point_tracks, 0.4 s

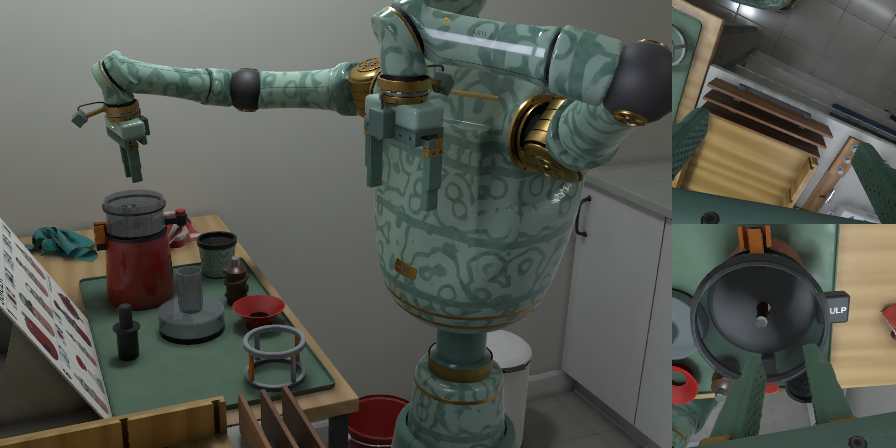R -419 -104 1716, 6 91 42, -53 -33 78, 30. L 87 -47 1118, -1 94 35, 55 29 -78, 110. Base. Camera 775, 1 -94 -35
0: (122.4, 116.8, 1.666)
1: (136.4, 175.9, 1.696)
2: (128.2, 169.2, 1.736)
10: (402.6, 99.6, 1.076)
11: (430.5, 201.0, 1.067)
12: (371.4, 175.9, 1.169)
base: (0.000, 0.000, 0.000)

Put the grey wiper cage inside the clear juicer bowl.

0: (151.7, 132.6, 1.608)
1: (163.8, 193.8, 1.637)
2: (156.5, 186.9, 1.675)
10: (402.8, 99.7, 1.076)
11: (430.6, 201.1, 1.067)
12: (371.4, 176.0, 1.168)
